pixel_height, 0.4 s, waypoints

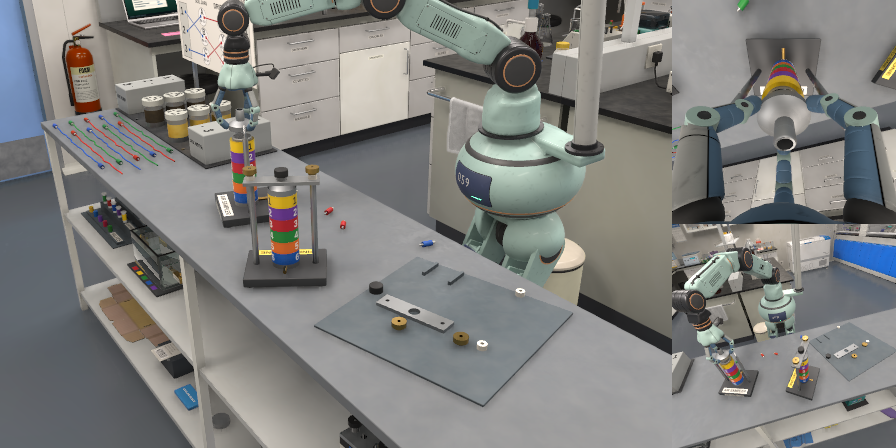R -244 541 1688, -1 100 0, -25 0 -97, 55, tips 0 -35 146, 31 17 146, -31 18 146. Base. Camera 783, -1 44 90, 100 2 0

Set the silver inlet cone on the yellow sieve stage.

R240126229499500500485t500510497i486493496m513493495 B500500500
